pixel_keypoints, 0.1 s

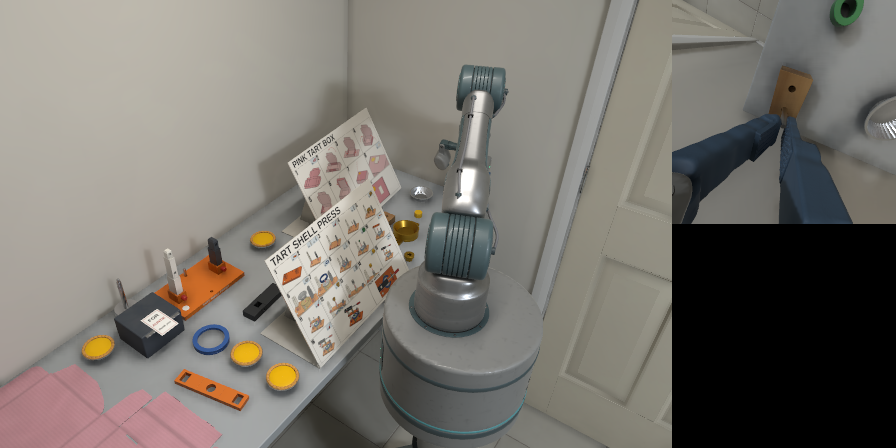R 433 -115 1915, 12 62 77, -89 -27 36, 6. Base. Camera 1119, 0 -80 -60

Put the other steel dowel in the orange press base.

R628403492629444492624442490
